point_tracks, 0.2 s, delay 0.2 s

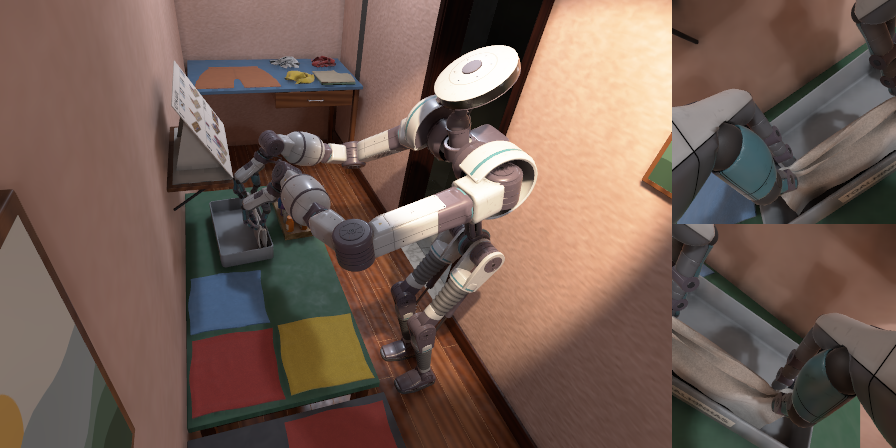R -371 -113 1699, -7 79 61, -90 21 -38, 3, tips 21 41 153, 30 63 155, 6 65 153. L -308 -1 1560, -8 78 62, 97 -10 24, 1, tips 22 -38 154, 30 -60 154, 6 -59 153. Base. Camera 1110, 7 -78 -62
0: (245.0, 171.3, 1.626)
1: (249.5, 195.7, 1.703)
2: (244.1, 196.6, 1.694)
3: (0.021, 0.041, 0.153)
4: (0.030, 0.063, 0.155)
5: (0.006, 0.065, 0.153)
10: (253.8, 197.1, 1.487)
11: (258.0, 222.4, 1.563)
12: (252.5, 222.9, 1.558)
13: (0.022, -0.038, 0.154)
14: (0.030, -0.060, 0.154)
15: (0.006, -0.059, 0.153)
base: (0.000, 0.000, 0.000)

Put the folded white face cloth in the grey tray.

0: (238.4, 178.3, 1.638)
1: (242.7, 202.2, 1.714)
2: (238.0, 203.1, 1.707)
3: (0.025, 0.071, 0.142)
4: (0.028, 0.041, 0.145)
5: (0.006, 0.058, 0.150)
10: (246.5, 204.5, 1.497)
11: (250.8, 229.3, 1.573)
12: (245.6, 229.8, 1.568)
13: (0.025, -0.069, 0.142)
14: (0.028, -0.041, 0.145)
15: (0.006, -0.051, 0.149)
